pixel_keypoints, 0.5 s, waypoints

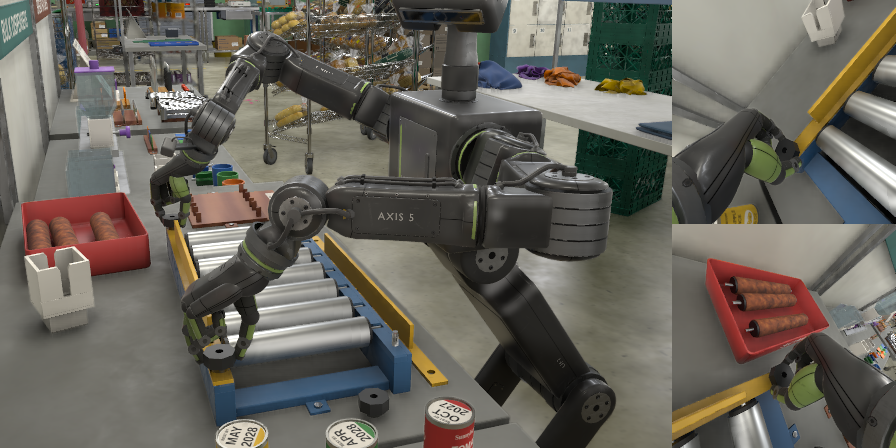R -319 -10 1380, 0 95 32, -87 -16 47, 18, tips 16 24 124, 14 70 125, 6 44 63, -10 42 56, -22 41 51. L -144 160 876, 0 95 32, 100 0 -1, 17, tips 24 -25 124, 14 -70 125, 7 -45 63, -10 -42 56, -22 -42 51. Base. Camera 1457, 0 -95 -32

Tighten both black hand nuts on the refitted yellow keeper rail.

R332402500341492503332490498t502533488i507466486m500500500r500500500l501500500 L379557500393691500375690501t488470489i506534487m500500500r499498499l501501500 B500500500
